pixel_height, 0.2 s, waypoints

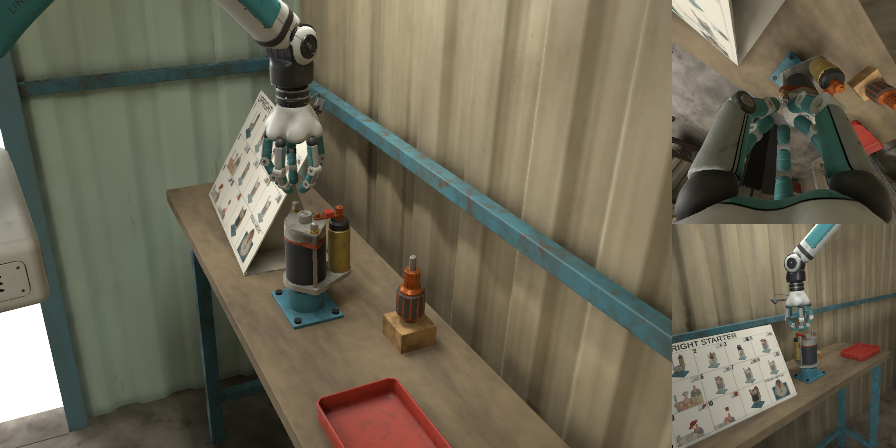R -76 515 1182, -1 100 -1, 17 0 -99, 26, tips 0 -21 147, 20 -7 147, 12 17 146, -13 17 147, -20 -7 146. Camera 757, 0 45 89, 100 0 0

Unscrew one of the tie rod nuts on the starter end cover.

R294186233500534499501t500500500i500500500m500500500r500500500l500499500
